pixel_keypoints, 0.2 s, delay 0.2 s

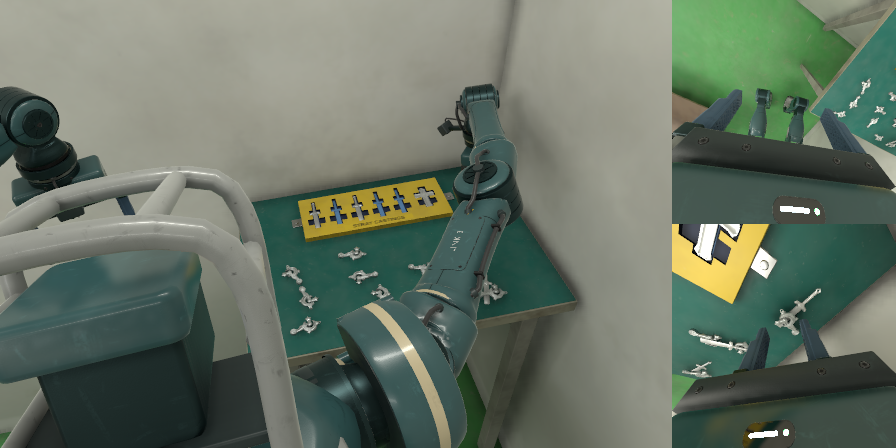R 316 -74 1102, 21 76 61, 50 -62 60, 44. L -359 23 753, 7 72 69, 89 -36 28, 110. Base. Camera 773, -7 -72 -69

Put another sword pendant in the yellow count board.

R645378502644462501651436501 B500500500
